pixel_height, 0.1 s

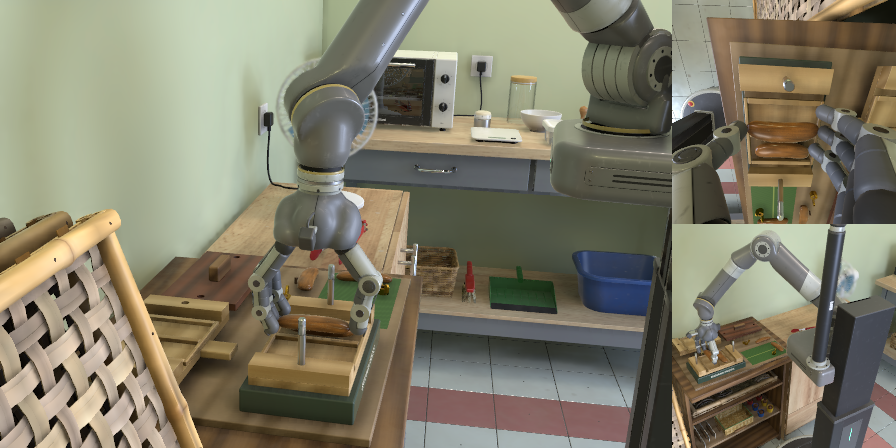R -18 428 966, -3 100 0, -98 -3 18, 96, tips 0 -62 175, 30 50 178, 0 58 178, -30 49 178. Base. Camera 545, 1 30 96, 100 -3 0

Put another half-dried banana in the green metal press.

R312325098500500500485t500503500i500500500m500493500r500500500 B500500500
